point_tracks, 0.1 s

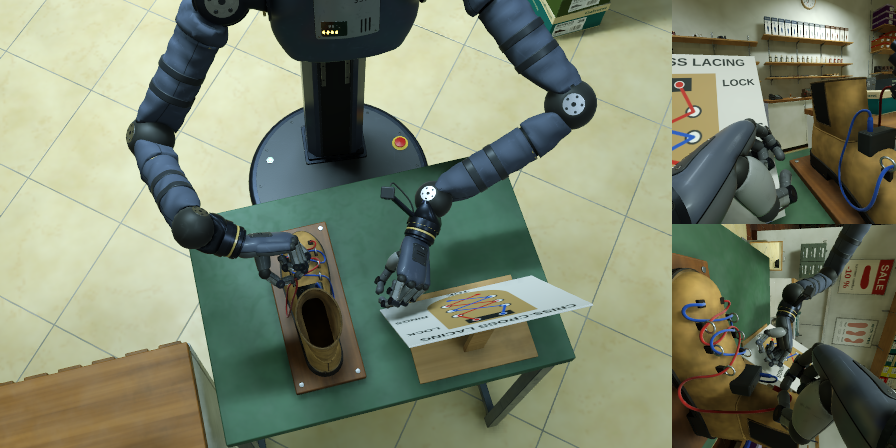R -68 106 1504, 49 82 31, 83 -54 12, 0, tips 17 37 107, 19 52 109, 6 45 62, -10 43 56, -22 42 51. L 82 145 1582, -58 72 38, -16 -56 81, 5, tips 17 -33 106, 18 -62 108, 7 -43 74, -10 -40 66, -22 -39 60. Base. Camera 1589, -1 -40 -92
0: (263.9, 227.4, 1.467)
1: (293.2, 284.0, 1.503)
2: (302.4, 277.9, 1.505)
3: (0.017, 0.037, 0.107)
4: (0.019, 0.052, 0.109)
5: (0.006, 0.045, 0.062)
6: (-0.010, 0.043, 0.056)
7: (-0.022, 0.042, 0.051)
10: (415.9, 254.5, 1.537)
11: (376.1, 294.6, 1.593)
12: (378.7, 302.7, 1.572)
13: (0.017, -0.033, 0.106)
14: (0.018, -0.062, 0.108)
15: (0.007, -0.043, 0.074)
16: (-0.010, -0.040, 0.066)
17: (-0.022, -0.039, 0.060)
base: (0.000, 0.000, 0.000)

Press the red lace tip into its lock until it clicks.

0: (267.0, 230.6, 1.474)
1: (297.6, 287.1, 1.505)
2: (306.5, 280.6, 1.509)
3: (0.018, 0.045, 0.103)
4: (0.021, 0.044, 0.103)
6: (-0.010, 0.044, 0.056)
10: (415.9, 254.7, 1.536)
11: (376.2, 294.8, 1.592)
12: (378.8, 303.0, 1.572)
15: (0.007, -0.043, 0.073)
17: (-0.021, -0.039, 0.060)
